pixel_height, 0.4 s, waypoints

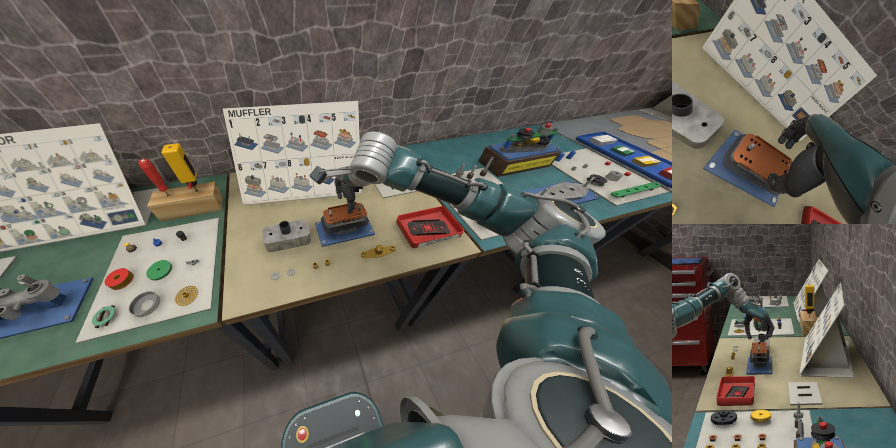R 27 423 453, 2 100 1, -28 0 96, 47, tips 15 16 125, 24 78 125, 7 78 125, -10 40 66, -21 39 59. Base. Head -16 49. Camera 546, 0 75 66, 100 0 0

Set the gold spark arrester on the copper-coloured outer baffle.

R364211123500500500489t500506499i500494500m500494500r500500500l500501500 B500500500 E500500
